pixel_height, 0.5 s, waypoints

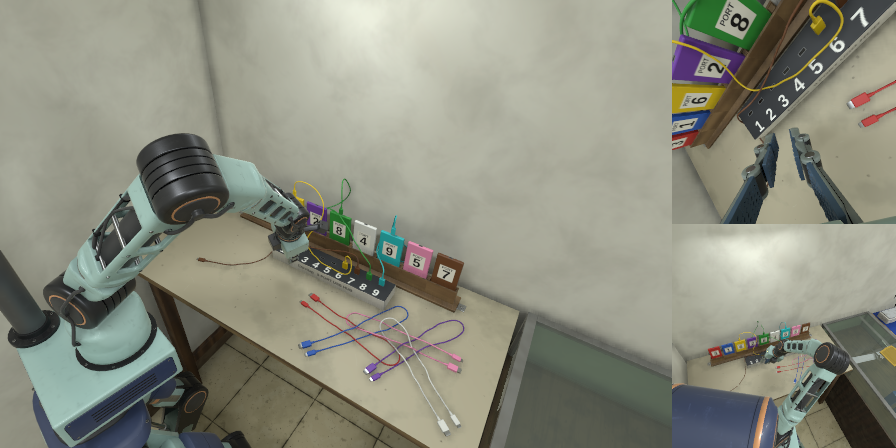R -105 750 805, -7 87 49, 48 46 -75, 20. Base. Camera 865, 2 62 78, 100 -3 0

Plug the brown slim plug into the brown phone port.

R257245114477528555500 B500500500
